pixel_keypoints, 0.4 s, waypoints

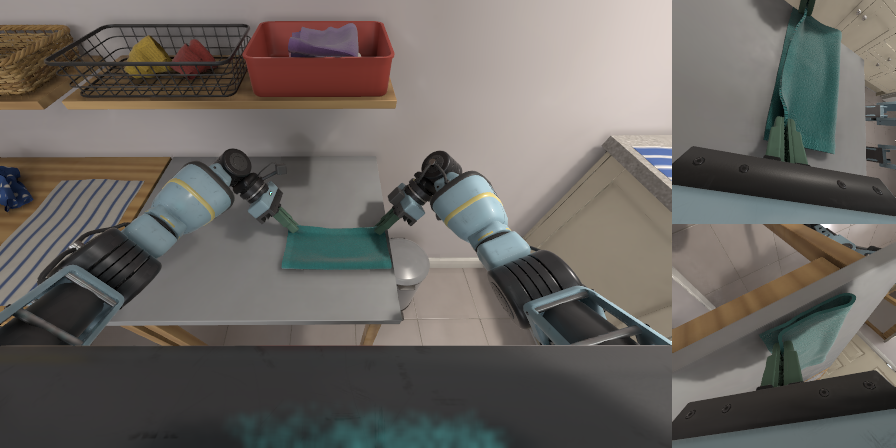R 117 11 693, -62 65 44, 0 56 -83, 3. L -114 7 691, 62 65 44, 0 55 -83, 3. Base. Head 0 52. Camera 583, 0 -62 -79

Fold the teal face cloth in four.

R576458500542499509543512491 L422455502455507495457497507 B500500500 E500500
